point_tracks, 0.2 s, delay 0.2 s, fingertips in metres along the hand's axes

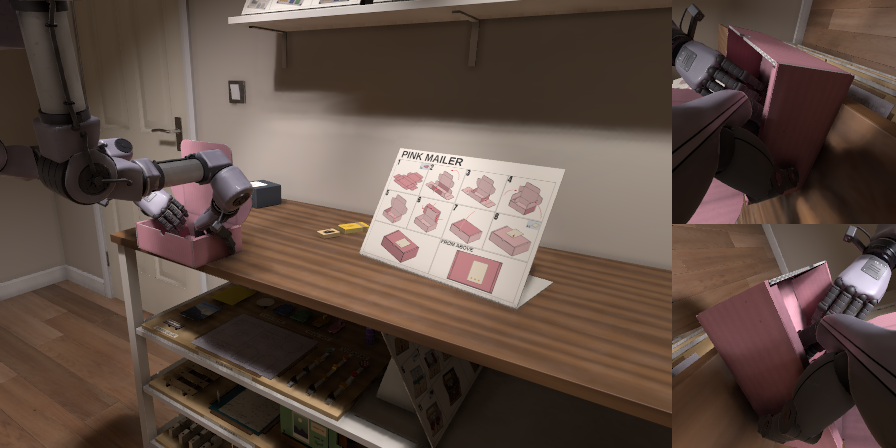R -298 58 1159, 16 73 66, -91 -14 38, 57, tips 15 11 125, 24 82 125, 5 83 125, -14 83 122, -36 84 109. L -459 10 1266, 35 60 72, -74 -29 61, 19, tips 14 -35 124, 23 -73 125, 5 -67 125, -12 -65 121, -33 -69 110. Base. Camera 1217, 2 -96 -29
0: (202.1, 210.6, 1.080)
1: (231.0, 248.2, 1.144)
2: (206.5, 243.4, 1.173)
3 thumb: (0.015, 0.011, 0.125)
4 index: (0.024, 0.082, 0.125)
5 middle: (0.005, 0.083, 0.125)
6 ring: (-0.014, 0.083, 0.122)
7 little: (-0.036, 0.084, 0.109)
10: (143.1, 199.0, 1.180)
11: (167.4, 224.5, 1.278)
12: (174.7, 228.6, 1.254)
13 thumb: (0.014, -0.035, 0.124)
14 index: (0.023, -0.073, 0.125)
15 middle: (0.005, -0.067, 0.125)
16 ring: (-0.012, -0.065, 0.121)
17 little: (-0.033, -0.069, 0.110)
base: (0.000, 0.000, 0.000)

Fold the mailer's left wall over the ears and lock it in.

0: (201.0, 212.9, 1.080)
1: (230.3, 250.5, 1.144)
2: (205.7, 245.8, 1.173)
3 thumb: (0.014, 0.014, 0.124)
4 index: (0.025, 0.089, 0.125)
10: (141.8, 198.5, 1.184)
11: (169.0, 225.9, 1.272)
12: (173.2, 227.6, 1.258)
13 thumb: (0.018, -0.064, 0.111)
14 index: (0.023, -0.065, 0.124)
15 middle: (0.005, -0.057, 0.122)
16 ring: (-0.012, -0.069, 0.122)
